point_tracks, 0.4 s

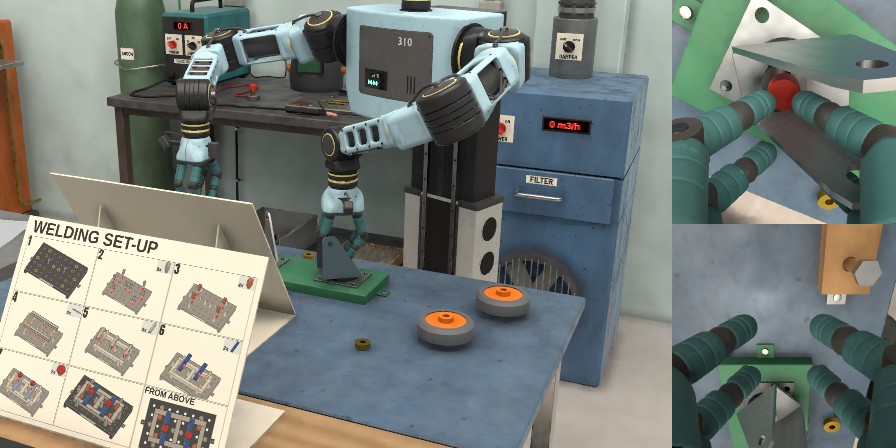R -297 -60 1877, -1 95 33, 41 -30 86, 30, tips 19 -23 131, 19 23 131, -19 23 131, -19 -23 131. L 13 51 1756, -1 95 33, -99 3 -11, 9, tips 19 12 131, 19 -13 131, -19 -12 131, -19 14 130. Base. Camera 1495, 1 -95 -33
0: (195.1, 140.9, 1.838)
1: (191.2, 198.3, 1.856)
2: (203.8, 192.0, 1.899)
3: (0.019, -0.023, 0.131)
4: (0.019, 0.023, 0.131)
5: (-0.019, 0.023, 0.131)
6: (-0.019, -0.023, 0.131)
10: (341.7, 191.2, 1.717)
11: (334.2, 248.4, 1.754)
12: (348.2, 247.9, 1.757)
13: (0.019, 0.012, 0.131)
14: (0.019, -0.013, 0.131)
15: (-0.019, -0.012, 0.131)
16: (-0.019, 0.014, 0.130)
base: (0.000, 0.000, 0.000)

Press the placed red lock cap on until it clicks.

0: (195.2, 140.9, 1.838)
1: (191.2, 198.3, 1.856)
2: (203.9, 192.0, 1.899)
6: (-0.019, -0.024, 0.131)
10: (342.0, 195.9, 1.720)
11: (336.6, 252.8, 1.758)
12: (346.4, 252.5, 1.760)
13: (0.019, 0.007, 0.131)
14: (0.019, -0.005, 0.131)
15: (-0.019, -0.007, 0.131)
16: (-0.019, 0.007, 0.131)
